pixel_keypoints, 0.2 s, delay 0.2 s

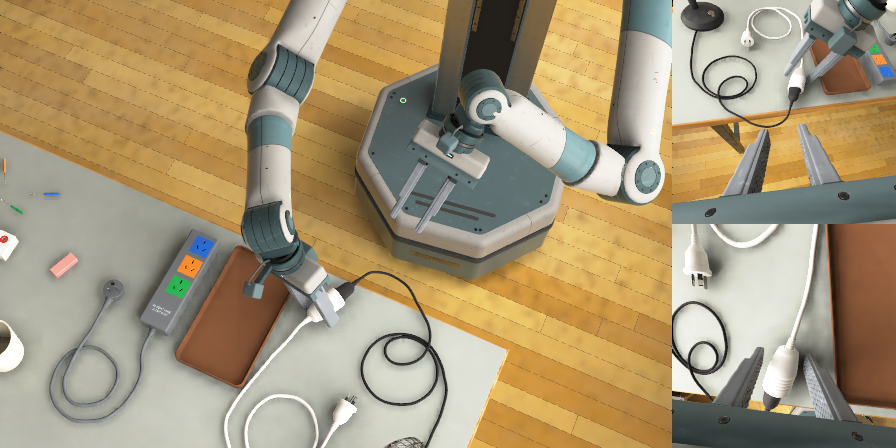R -32 154 1739, 30 57 76, -70 -41 58, 56. L 127 -12 1690, -42 74 52, -86 -52 4, 39. Camera 1652, 0 -44 -90

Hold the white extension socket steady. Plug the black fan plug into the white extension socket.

R456564490492634490462605491 L604409500
